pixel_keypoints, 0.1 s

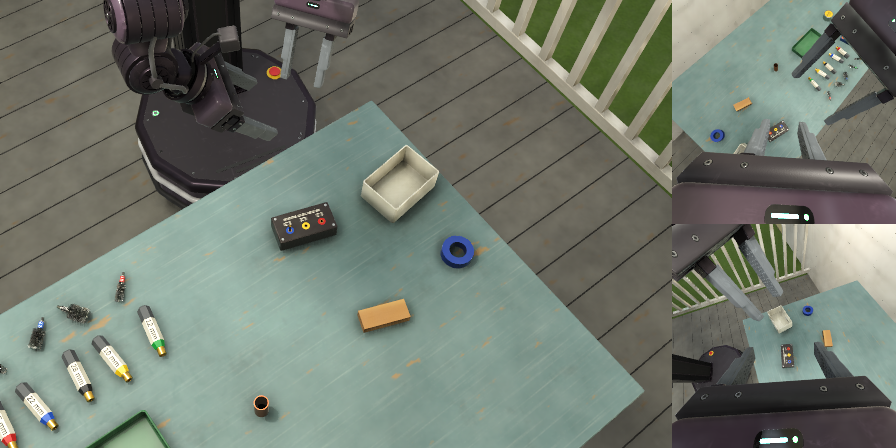R -115 -169 1146, 59 16 79, 35 83 -43, 85. L -48 -219 1156, -20 85 48, -96 -27 8, 40. Camera 2116, 7 -49 -87

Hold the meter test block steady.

R361293507410289506432372507 L482160507
